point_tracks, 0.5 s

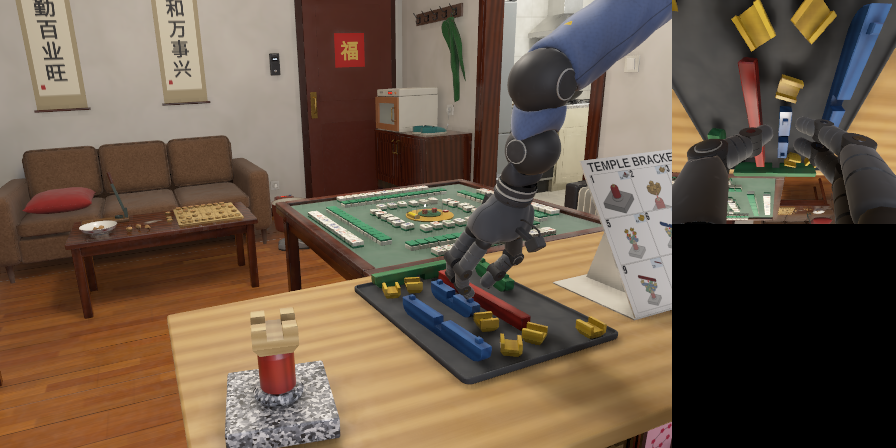R 249 100 889, -15 80 59, -92 11 -37, 28, tips 0 -26 176, 15 25 178, -15 24 178. Base. Camera 430, -4 -96 -27
0: (498.6, 225.5, 0.819)
1: (486.7, 277.5, 0.898)
2: (464.6, 281.5, 0.880)
3: (0.000, -0.026, 0.176)
4: (0.015, 0.025, 0.178)
5: (-0.015, 0.024, 0.178)
base: (0.000, 0.000, 0.000)

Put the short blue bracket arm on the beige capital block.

0: (495.6, 232.3, 0.825)
1: (484.0, 283.3, 0.905)
2: (462.0, 287.4, 0.886)
3: (0.000, -0.025, 0.176)
4: (0.015, 0.024, 0.178)
